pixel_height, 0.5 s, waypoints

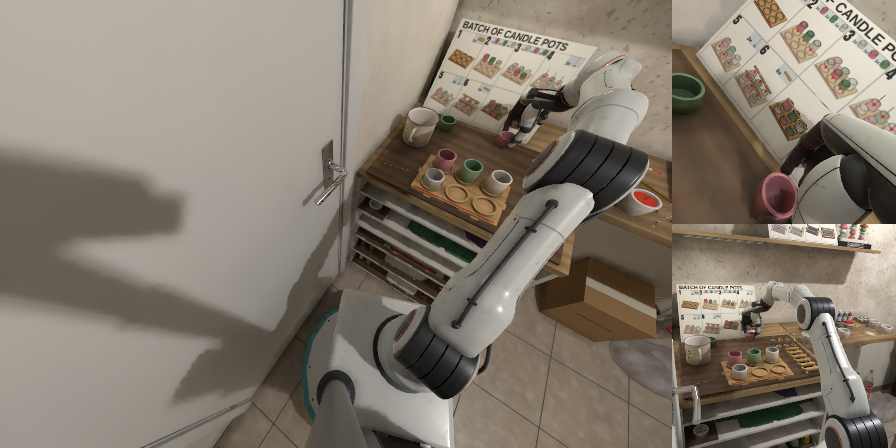R 621 527 687, 0 100 0, 21 0 98, 39, tips 22 25 177, 22 108 178, 9 62 104, -14 57 92, -30 56 83. Camera 578, 0 86 51, 100 0 0

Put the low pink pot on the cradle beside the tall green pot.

R507136045500499500497t500503500i500500500m499500501r500500502l500500502
